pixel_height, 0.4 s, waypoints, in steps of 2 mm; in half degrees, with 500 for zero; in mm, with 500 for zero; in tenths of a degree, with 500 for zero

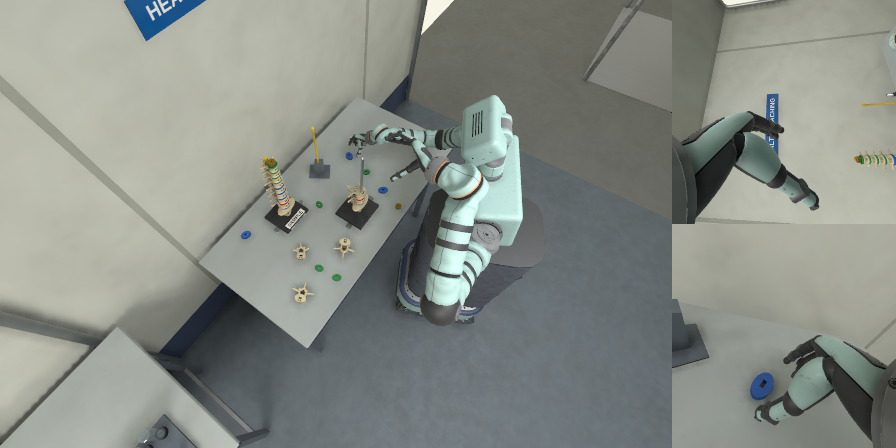R 37 1300 1081, -38 90 -19, -45 0 90, 46, tips 12 0 104, 12 79 105, 5 37 62. L 115 689 541, -80 56 21, 5 42 -91, 81, tips 13 10 103, 18 -89 104, 3 -90 105. Base. Camera 2056, -3 89 46, 100 4 0

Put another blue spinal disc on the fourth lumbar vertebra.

R352149373500503500499t500503500i500498500m500500500 L391158684500500500500 B500499500
